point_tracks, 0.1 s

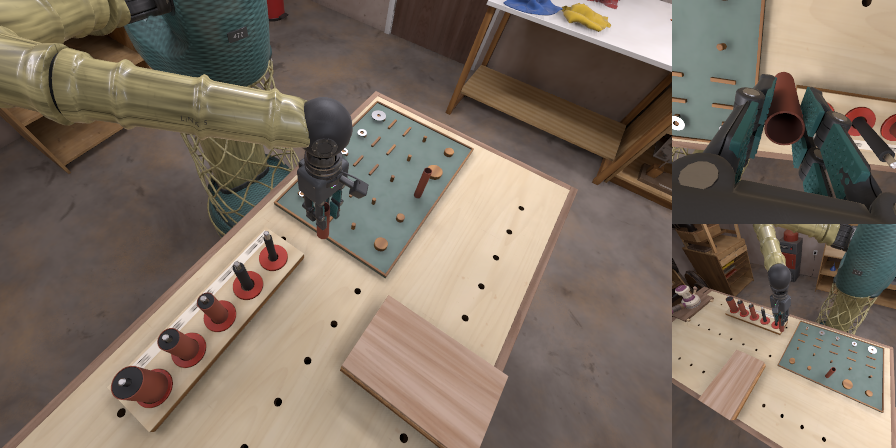R -27 -25 688, -4 52 86, -69 61 -40, 26. Base. Camera 1697, 4 -51 -86
0: (322.2, 174.4, 0.585)
1: (329.6, 204.7, 0.697)
2: (314.0, 217.7, 0.679)
base: (0.000, 0.000, 0.000)

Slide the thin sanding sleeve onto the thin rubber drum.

0: (296.3, 179.6, 0.559)
1: (307.5, 210.7, 0.670)
2: (291.3, 223.2, 0.653)
